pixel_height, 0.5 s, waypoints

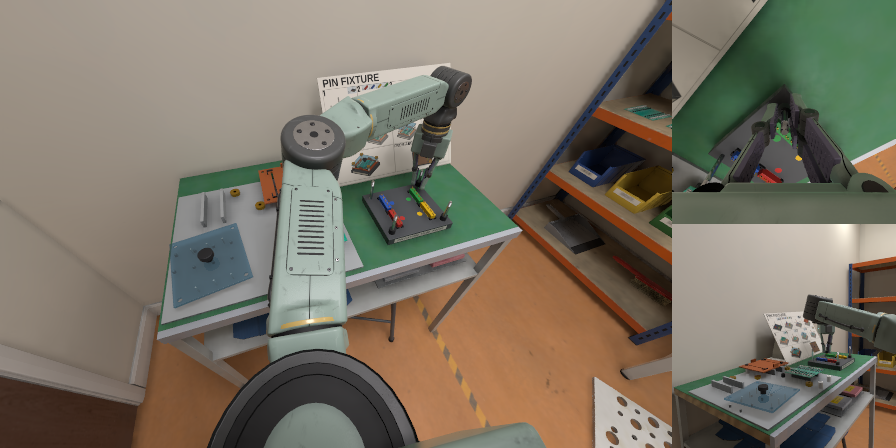R 239 448 574, 0 100 0, 92 0 -40, 15. Base. Camera 503, 0 74 67, 100 0 0

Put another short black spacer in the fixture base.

R417182044500500500497
